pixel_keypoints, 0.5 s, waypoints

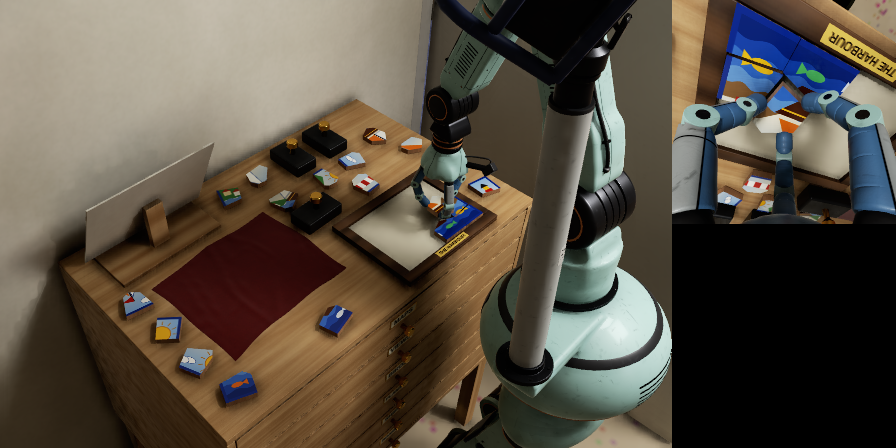R 216 -42 1473, 1 73 68, -77 43 -46, 39, tips 0 -27 147, 24 13 147, -24 14 147. Base. Camera 1027, 0 -73 -69

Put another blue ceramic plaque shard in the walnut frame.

R607407505609467502594481507t500505498i493497497m508495497 B500500500
